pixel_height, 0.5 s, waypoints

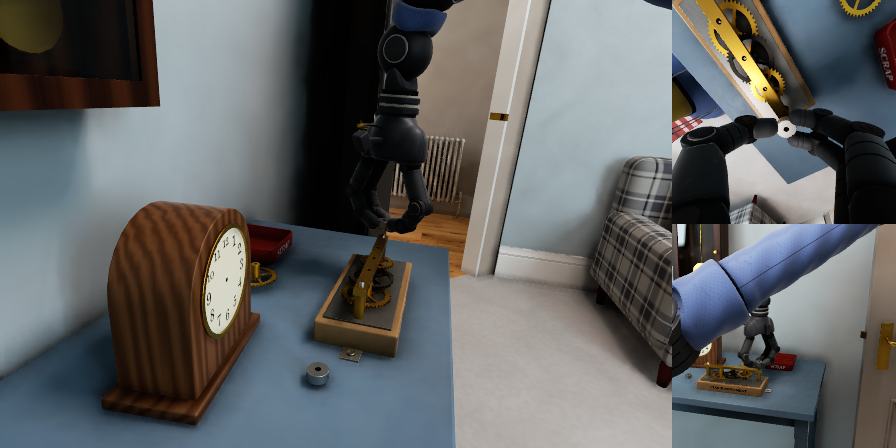R 93 205 611, 0 100 0, -64 0 77, 10, tips 0 -18 158, 15 15 159, -15 15 160. Base. Camera 299, 2 32 95, 100 -7 0

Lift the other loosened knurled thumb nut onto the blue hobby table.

R392214109500528500490t500505498i500496498m500495498 B500500500
